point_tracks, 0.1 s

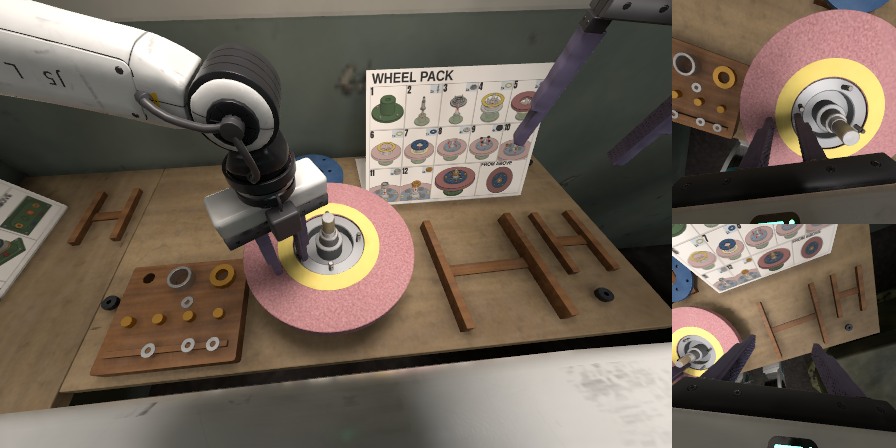R 290 -101 296, 0 59 81, 93 29 -21, 96. L -77 57 396, -1 60 80, 84 -44 33, 36. Base. Head -5 54. Camera 482, 0 -59 -81
0: (685.1, 16.0, 0.199)
1: (518.6, 131.0, 0.309)
2: (626.4, 151.7, 0.284)
10: (273.9, 211.8, 0.299)
11: (303.1, 249.9, 0.405)
12: (272.7, 266.3, 0.386)
base: (0.000, 0.000, 0.000)
head: (-0.095, 0.943)

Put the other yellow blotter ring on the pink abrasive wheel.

0: (685.2, 15.9, 0.199)
1: (518.7, 131.0, 0.308)
2: (626.4, 151.6, 0.284)
10: (272.8, 208.7, 0.294)
11: (302.7, 248.1, 0.400)
12: (271.9, 264.6, 0.381)
head: (-0.096, 0.943)
